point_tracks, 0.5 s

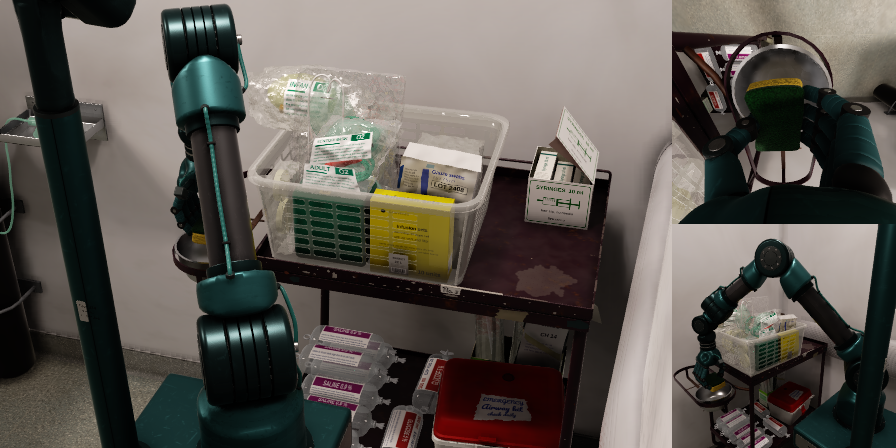R -249 -8 1876, 3 84 54, -95 -14 27, 44, tips 0 -35 145, 35 27 147, 12 27 147, -12 28 147, -35 27 147. Camera 1822, -2 -85 -52
0: (202.2, 166.0, 1.811)
1: (223.6, 221.2, 1.868)
2: (193.7, 216.8, 1.885)
3: (0.000, -0.035, 0.145)
4: (0.035, 0.027, 0.147)
5: (0.012, 0.027, 0.147)
6: (-0.012, 0.028, 0.147)
7: (-0.035, 0.027, 0.147)

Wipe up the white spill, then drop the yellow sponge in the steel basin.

0: (203.7, 181.4, 1.828)
1: (221.4, 235.0, 1.887)
2: (198.9, 231.5, 1.900)
3: (0.000, -0.028, 0.144)
4: (0.035, 0.024, 0.146)
5: (0.012, 0.024, 0.146)
6: (-0.012, 0.025, 0.146)
7: (-0.035, 0.024, 0.146)
